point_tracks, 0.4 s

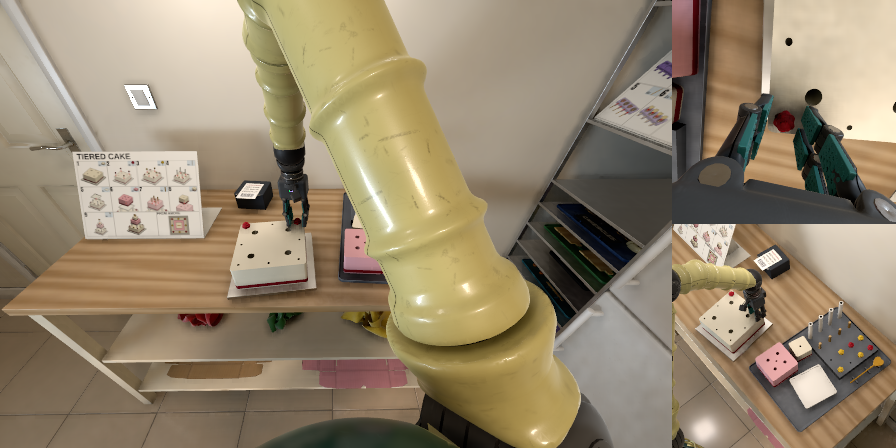R -125 -20 833, 0 78 62, -100 -4 5, 37. Base. Head -37 38. Camera 615, 0 -78 -62
0: (292.6, 184.4, 0.759)
1: (305.1, 217.2, 0.832)
2: (287.6, 216.6, 0.835)
base: (0.000, 0.000, 0.000)
head: (-0.651, 0.668)

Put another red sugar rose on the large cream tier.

0: (303.2, 163.3, 0.740)
1: (315.0, 198.7, 0.814)
2: (297.0, 198.1, 0.816)
head: (-0.649, 0.668)
